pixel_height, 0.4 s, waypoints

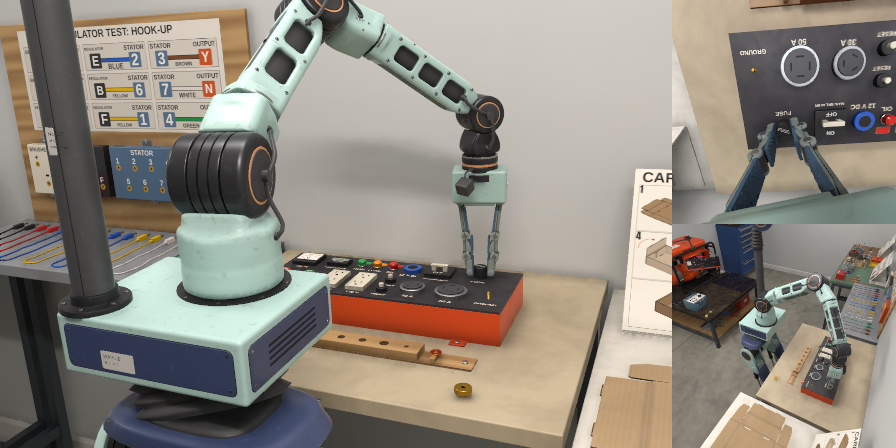R 241 467 1267, 0 100 0, -97 0 24, 24. Base. Camera 560, -2 28 96, 100 6 0

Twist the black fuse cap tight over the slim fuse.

R479261094500463500515 B500500500
